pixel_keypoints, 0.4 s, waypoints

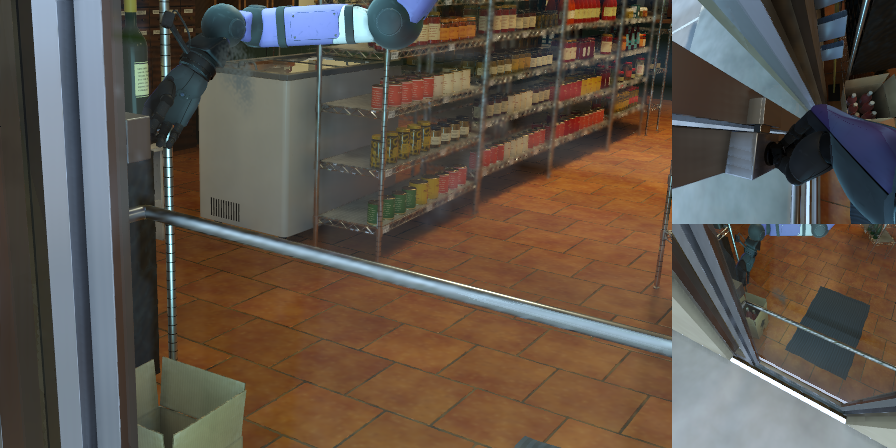R -306 -154 1430, -14 68 -72, -63 50 60, 4, tips 15 40 121, 19 59 122, 3 59 123, -12 55 120, -28 57 108. Camera 1403, 3 -96 -28

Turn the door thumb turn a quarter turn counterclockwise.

R341288492317356502310362500t508539472i501478491m502486493r500500500l500500500
